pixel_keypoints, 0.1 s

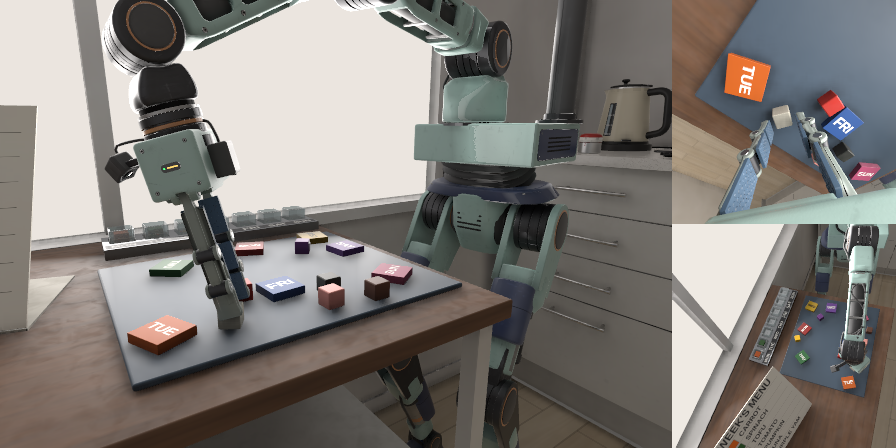R -122 77 476, 25 94 24, -4 -23 97, 38. Base. Camera 235, 0 -97 -23

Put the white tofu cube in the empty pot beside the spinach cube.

R360450500393602540396593463 B500500500
